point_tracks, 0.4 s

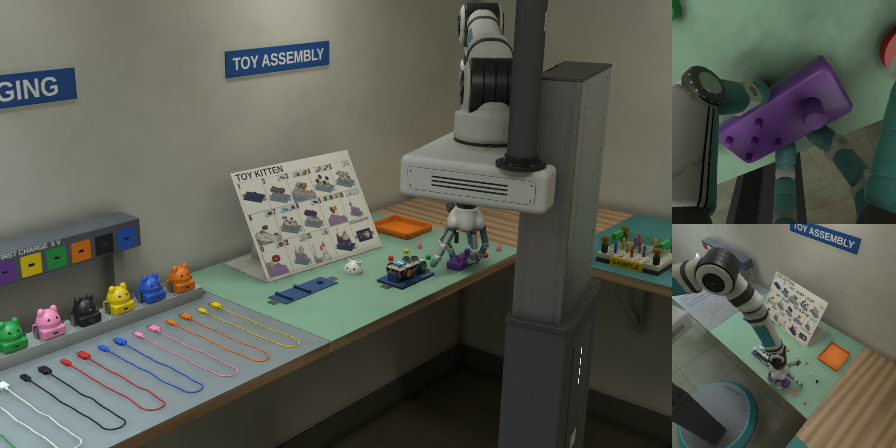R 349 94 2308, 0 95 30, 81 18 -56, 41, tips 0 -31 145, 108 -35 133, 15 23 146, -15 23 145, -106 -34 135. Base. Camera 811, 0 -95 -30
0: (465.0, 215.4, 2.271)
1: (453.0, 255.2, 2.325)
2: (472.9, 259.7, 2.291)
3: (0.000, -0.031, 0.145)
4: (0.108, -0.035, 0.133)
5: (0.015, 0.023, 0.146)
6: (-0.015, 0.023, 0.145)
7: (-0.106, -0.034, 0.135)
base: (0.000, 0.000, 0.000)

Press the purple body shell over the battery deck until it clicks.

0: (464.0, 208.9, 2.262)
1: (454.5, 249.5, 2.311)
2: (469.5, 252.9, 2.285)
3: (0.000, 0.005, 0.122)
4: (0.100, -0.032, 0.140)
5: (-0.002, -0.005, 0.127)
6: (0.001, -0.004, 0.127)
7: (-0.101, -0.033, 0.139)
